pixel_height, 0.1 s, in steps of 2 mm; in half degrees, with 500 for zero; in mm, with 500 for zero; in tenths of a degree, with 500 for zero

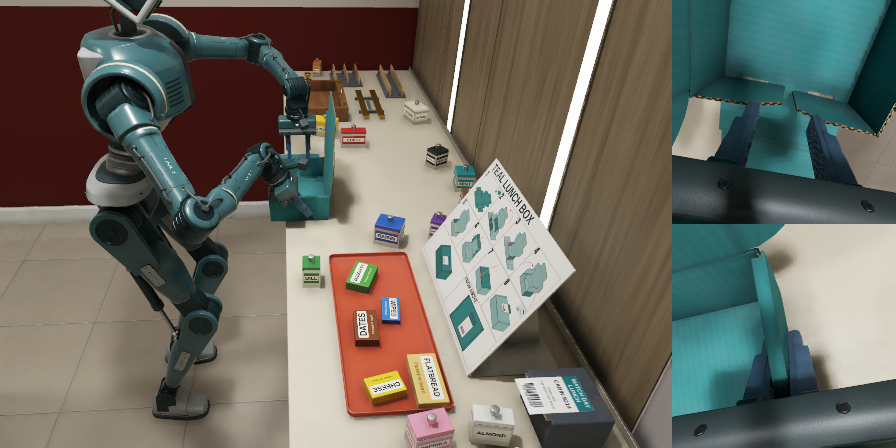R -61 827 1288, 57 82 4, 7 -1 -100, 10. L -98 776 1529, 2 100 -1, -100 2 -7, 44. Base. Camera 1678, 1 56 83, 100 -2 0

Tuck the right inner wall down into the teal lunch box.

R306213420500500501514 L298157444501500502502 B500500500
